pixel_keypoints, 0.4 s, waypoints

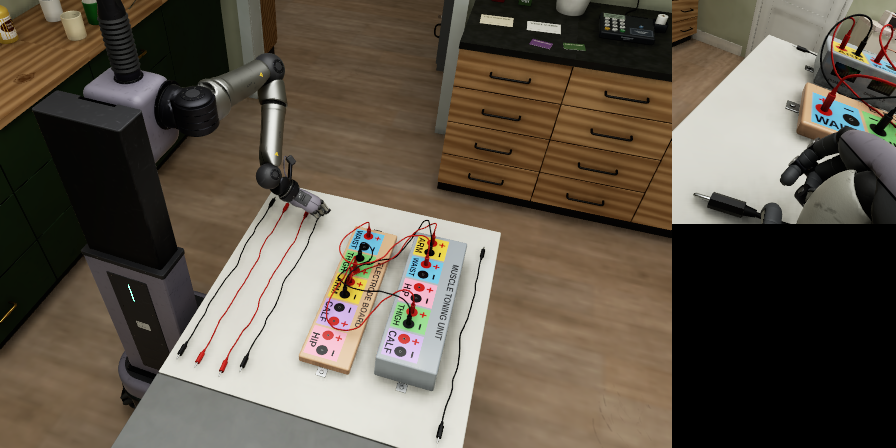R -51 -41 1697, 24 35 90, 85 38 -37, 10, tips 15 24 90, 14 56 91, 5 36 62, -8 34 55. Base. Camera 1185, 1 -72 -69

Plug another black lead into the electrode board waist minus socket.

R473455523480476523490482521t500500500i500500500m500500500r500500500 B500500500
